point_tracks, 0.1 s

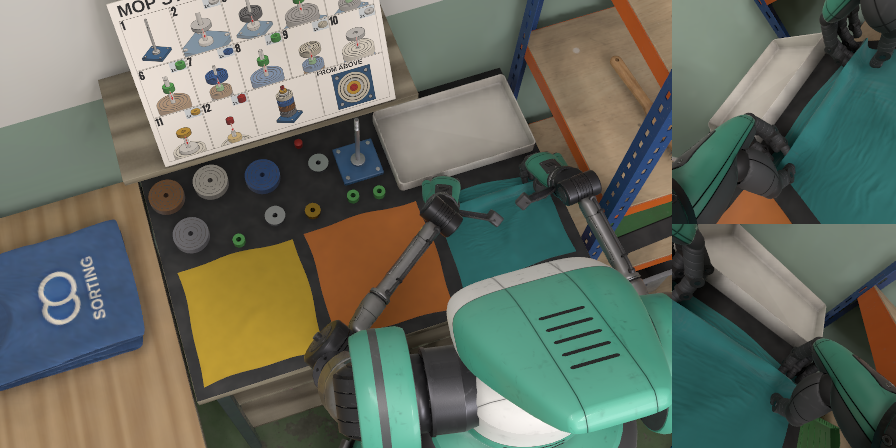R 416 -77 1875, 3 39 92, -32 -87 38, 27, tips 15 29 123, 21 68 125, 4 73 125, -13 71 122, -28 73 109. L 234 -30 1862, 5 40 91, -13 91 -39, 18, tips 16 -36 121, 21 -60 123, 4 -78 124, -12 -67 122, -27 -68 109. Base. Camera 1709, -4 -41 -91
0: (541.1, 160.7, 1.765)
1: (535.4, 196.0, 1.866)
2: (526.5, 177.1, 1.884)
3: (0.015, 0.029, 0.123)
4: (0.021, 0.068, 0.125)
5: (0.004, 0.073, 0.125)
6: (-0.013, 0.071, 0.122)
7: (-0.028, 0.073, 0.109)
10: (449.9, 183.8, 1.752)
11: (445.1, 217.1, 1.854)
12: (446.6, 200.8, 1.869)
13: (0.016, -0.036, 0.121)
14: (0.021, -0.060, 0.123)
15: (0.004, -0.078, 0.124)
16: (-0.012, -0.067, 0.122)
17: (-0.027, -0.068, 0.109)
base: (0.000, 0.000, 0.000)

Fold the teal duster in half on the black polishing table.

0: (541.2, 160.6, 1.766)
1: (538.7, 202.6, 1.861)
2: (523.5, 170.4, 1.891)
3: (0.015, 0.008, 0.124)
4: (0.021, 0.087, 0.125)
5: (0.004, 0.082, 0.126)
6: (-0.013, 0.080, 0.122)
7: (-0.027, 0.081, 0.109)
10: (449.9, 183.8, 1.752)
11: (445.1, 217.4, 1.855)
12: (446.6, 200.7, 1.870)
13: (0.015, -0.033, 0.122)
14: (0.020, -0.062, 0.124)
15: (0.004, -0.072, 0.124)
16: (-0.012, -0.065, 0.122)
17: (-0.027, -0.067, 0.109)
